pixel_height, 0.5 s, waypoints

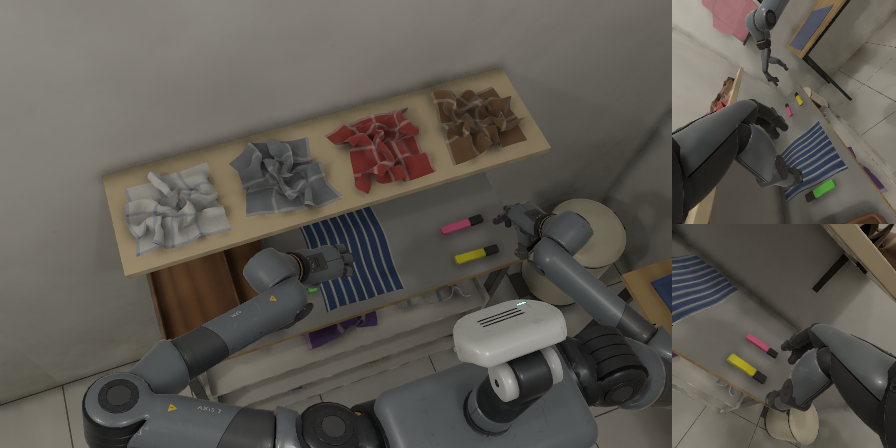R 435 1338 705, 0 100 -1, -33 0 94, 65, tips 17 9 124, 28 99 126, 6 83 125, -16 82 121. L 11 1247 562, -1 96 28, -92 9 -37, 63, tips 17 -8 124, 27 -88 125, 6 -86 124, -16 -85 121. Base. Camera 1501, 2 88 48, 100 -3 0

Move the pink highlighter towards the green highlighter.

R490240103501499500492t500506500i500503499m500494500r500494500 L324296144500500500486t500493500i499508500m500508500r500508500 B500500500
